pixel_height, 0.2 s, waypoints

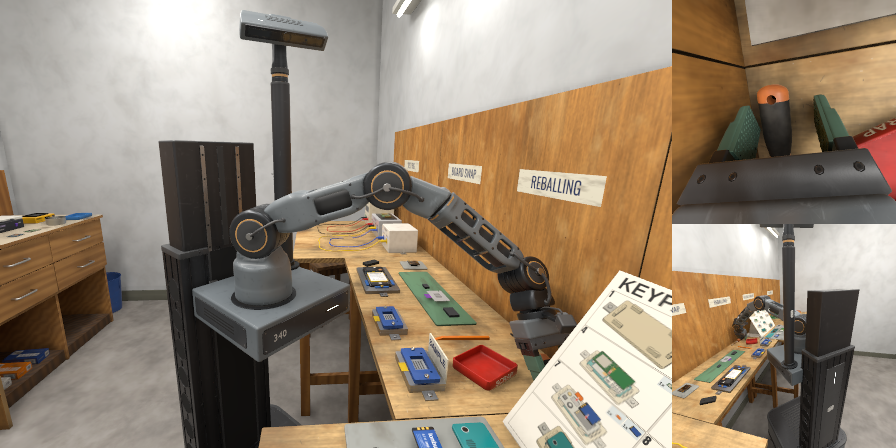R 430 408 535, 20 85 -49, -98 16 -13, 62. Base. Camera 434, 0 22 98, 100 -1 0

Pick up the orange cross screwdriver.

R556371026500500500495 B500500500
